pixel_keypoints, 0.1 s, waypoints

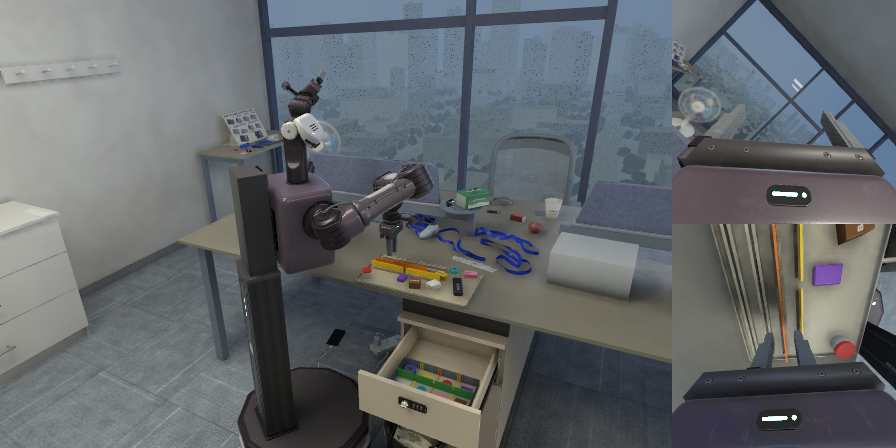R 218 105 1806, 5 93 37, -51 35 -79, 28. L -91 -564 1866, 19 -64 74, 63 -50 -59, 110. Base. Camera 1179, -5 -92 -38

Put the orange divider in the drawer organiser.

R555497499557537497554542502 L469310500486273500467306500 B500500500
